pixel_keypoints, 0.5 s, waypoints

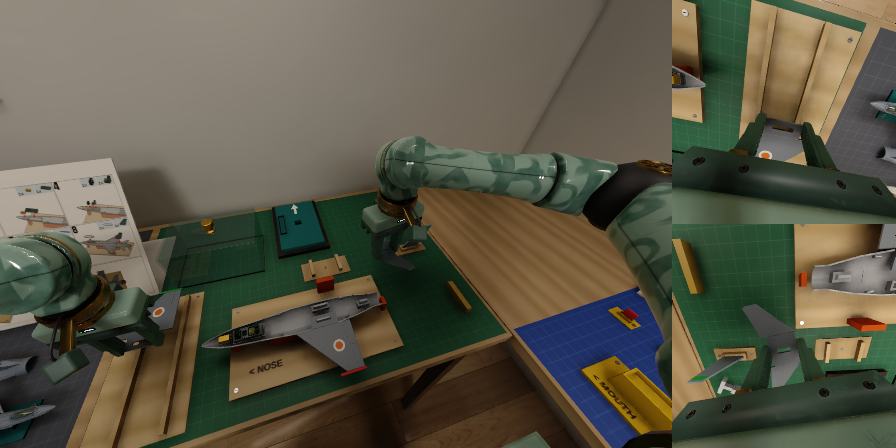R 107 56 519, -1 73 68, -90 29 -33, 35. L -339 204 405, 0 73 68, -96 19 -20, 49. Base. Camera 1287, 0 -73 -68

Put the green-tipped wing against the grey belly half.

R557473501557532499539542503 L355567481365638486405623483 B500500500
